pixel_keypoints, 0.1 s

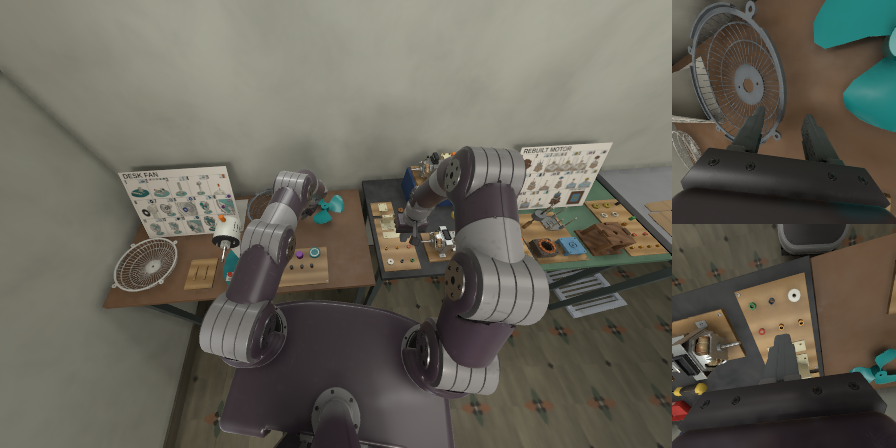R 244 49 812, 0 54 84, -100 2 -1, 0. L -174 -51 1019, -47 34 82, 81 52 25, 52. Base. Camera 898, 0 -55 -84

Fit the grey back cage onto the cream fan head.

R575491500 L471466500466486497456478503 B500500500
